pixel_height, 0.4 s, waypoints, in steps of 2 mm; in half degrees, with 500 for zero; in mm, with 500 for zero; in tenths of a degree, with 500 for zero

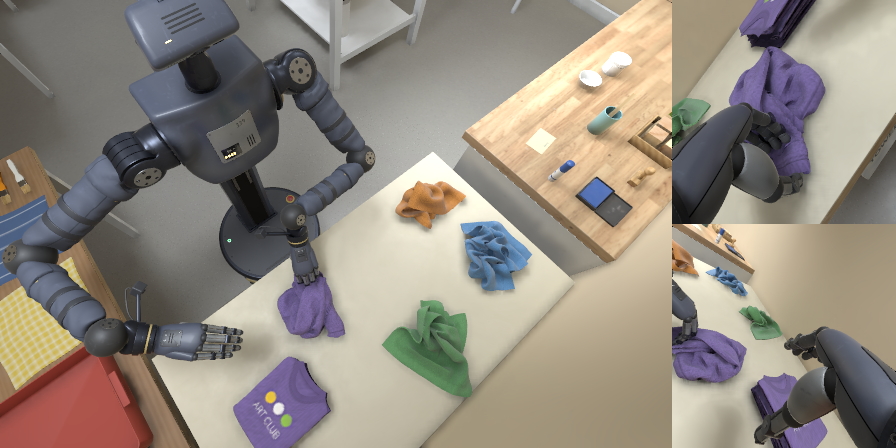R -267 817 49, 43 90 -1, 90 -43 -2, 96, tips 15 -12 123, 21 106 124, 4 106 125, -13 107 122, -28 104 102. L -94 1019 258, 0 100 -1, -24 1 97, 40, tips 15 -19 125, 21 -74 125, 4 -74 125, -12 -75 122, -28 -77 109. Base. Camera 1839, 2 92 38, 100 -2 0

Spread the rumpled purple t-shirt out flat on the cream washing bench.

R218335511t500500500i500500500r500500500 L300270408501500501501t500500500i500500500m500498501r500500500l500500500
